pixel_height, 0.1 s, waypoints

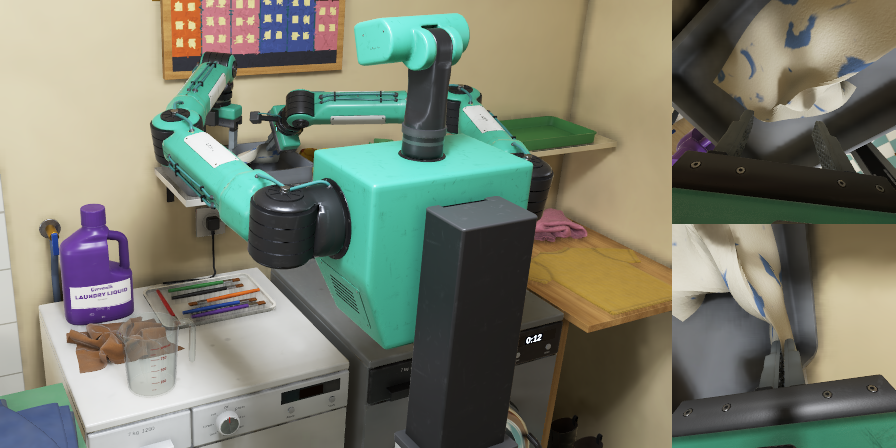R -140 600 1996, -38 64 66, -31 -77 57, 3. L -265 594 1904, -2 100 3, 95 3 -32, 70. Base. Camera 991, 2 38 93, 100 -5 0

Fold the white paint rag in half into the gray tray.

R269144392501500500497 L217157380498495499503 B499500500
